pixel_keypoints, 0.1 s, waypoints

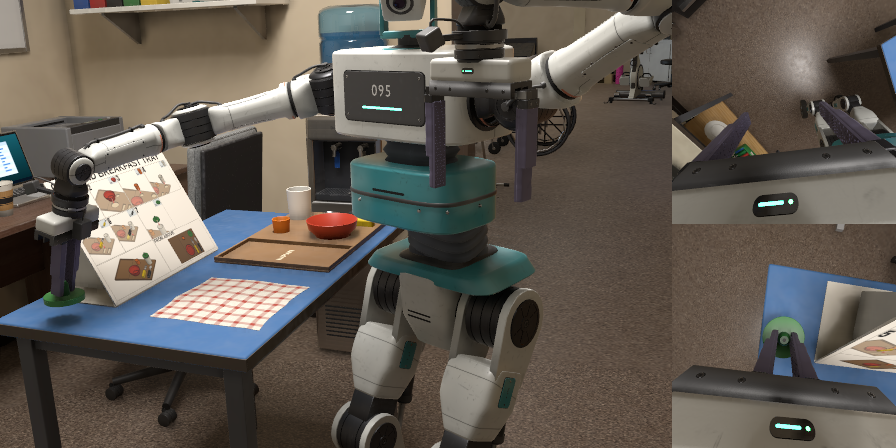R -553 127 1522, -20 91 35, 38 -26 89, 22. L 191 -53 1007, 4 96 26, -68 -17 71, 128. Base. Camera 1331, -4 -96 -26

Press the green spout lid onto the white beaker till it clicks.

R260492493252575500259571487 L641306500 B500500500
